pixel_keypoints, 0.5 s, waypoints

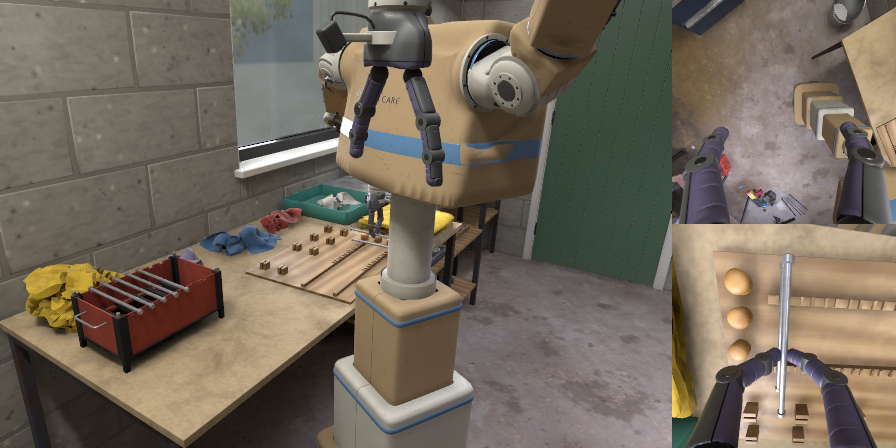R 136 31 1702, -2 94 34, -50 28 -82, 3, tips 0 -10 146, 0 10 147. L 61 -73 537, -1 94 34, -48 -30 83, 126, tips 0 75 146, 0 -74 147. Base. Camera 672, 1 -94 -34

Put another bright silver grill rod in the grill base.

R502454462501503461501505465t500505497i500492496 L557228499 B500500500
